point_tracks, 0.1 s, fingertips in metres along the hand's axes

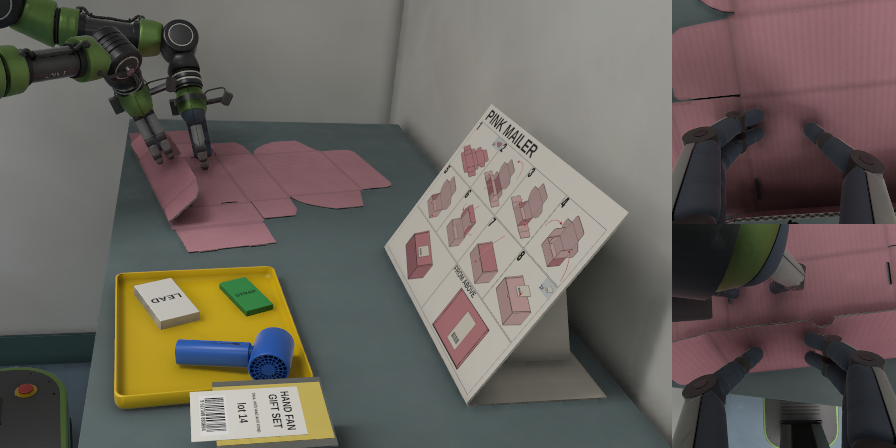R -350 -150 1489, 29 79 53, 37 42 -83, 45, tips 0 -32 145, 12 30 146, -12 30 147. L -279 -142 1568, 11 86 50, 21 47 -86, 44, tips 0 31 145, 12 -30 146, -12 -30 146. Base. Camera 584, 9 -90 -43
0: (132.9, 94.5, 1.425)
1: (156.5, 142.5, 1.515)
2: (162.1, 153.5, 1.462)
3 thumb: (0.000, -0.032, 0.145)
4 index: (0.012, 0.030, 0.146)
5 middle: (-0.012, 0.030, 0.147)
10: (190.3, 101.5, 1.508)
11: (203.1, 161.4, 1.540)
12: (201.3, 149.6, 1.595)
13 thumb: (0.000, 0.031, 0.145)
14 index: (0.012, -0.030, 0.146)
15 middle: (-0.012, -0.030, 0.146)
base: (0.000, 0.000, 0.000)

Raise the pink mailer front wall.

0: (124.9, 90.0, 1.401)
1: (151.4, 139.8, 1.489)
2: (151.8, 151.8, 1.430)
3 thumb: (0.000, -0.032, 0.146)
4 index: (0.012, 0.033, 0.148)
5 middle: (-0.012, 0.031, 0.147)
10: (189.9, 107.7, 1.513)
11: (202.6, 168.2, 1.542)
12: (200.4, 154.0, 1.605)
13 thumb: (0.000, 0.040, 0.147)
14 index: (0.012, -0.031, 0.146)
15 middle: (-0.012, -0.032, 0.147)
